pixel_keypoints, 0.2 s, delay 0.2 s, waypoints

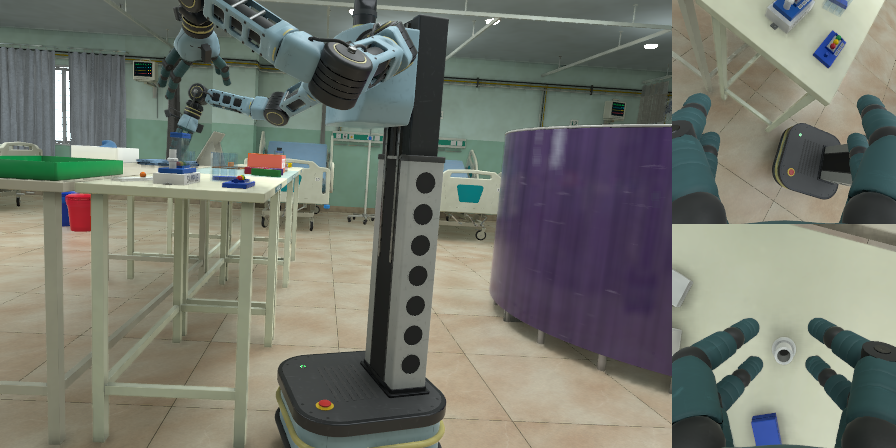R -577 -266 1792, -38 92 4, -26 -15 95, 38, tips 19 -27 131, 19 27 131, -19 27 131, -19 -27 131. L -305 -310 1069, -26 52 81, 80 -35 49, 112, tips 19 66 131, 19 -66 131, -19 -66 131, -19 66 131. Base. Camera 896, 6 -99 -14

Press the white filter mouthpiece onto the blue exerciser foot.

R354350501341396504342396498t500499500m500500500r500500500 L362217499387277499331296499 B500500500
